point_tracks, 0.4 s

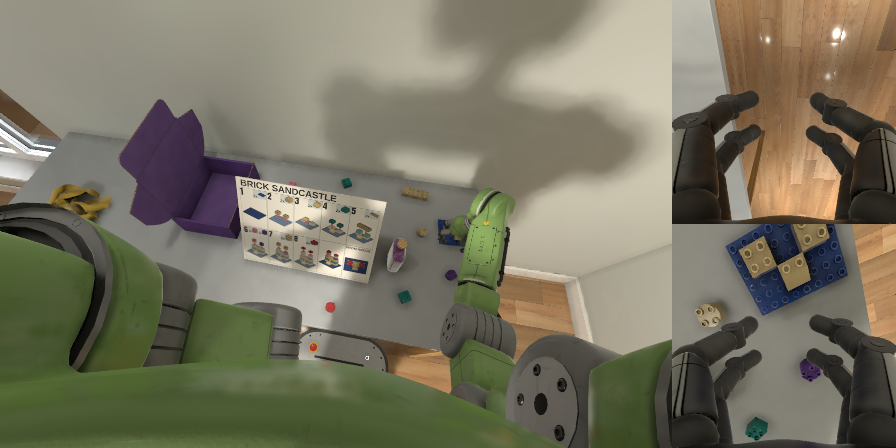R 379 52 866, 8 36 93, 86 44 -24, 46, tips 18 -31 147, 18 31 147, -18 31 147, -18 -31 146. L -496 274 600, 0 46 89, -17 88 -45, 46, tips 18 31 147, 18 -31 147, -18 -31 147, -18 31 147. Base. Camera 880, 0 -45 -89
0: (469.6, 226.4, 0.754)
1: (445.0, 234.8, 0.874)
2: (465.3, 244.4, 0.858)
3: (0.018, -0.031, 0.147)
4: (0.018, 0.031, 0.147)
5: (-0.018, 0.031, 0.147)
6: (-0.018, -0.031, 0.146)
10: (59.3, 344.7, 0.493)
11: (99.9, 364.7, 0.585)
12: (116.3, 332.2, 0.615)
13: (0.018, 0.031, 0.147)
14: (0.018, -0.031, 0.147)
15: (-0.018, -0.031, 0.147)
16: (-0.018, 0.031, 0.147)
base: (0.000, 0.000, 0.000)

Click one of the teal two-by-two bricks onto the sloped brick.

0: (454.6, 233.8, 0.727)
1: (439.4, 239.0, 0.849)
2: (451.5, 257.4, 0.821)
5: (-0.018, 0.030, 0.147)
6: (-0.018, -0.032, 0.146)
10: (59.2, 344.6, 0.493)
11: (99.8, 364.7, 0.585)
12: (116.3, 332.1, 0.615)
13: (0.018, 0.030, 0.146)
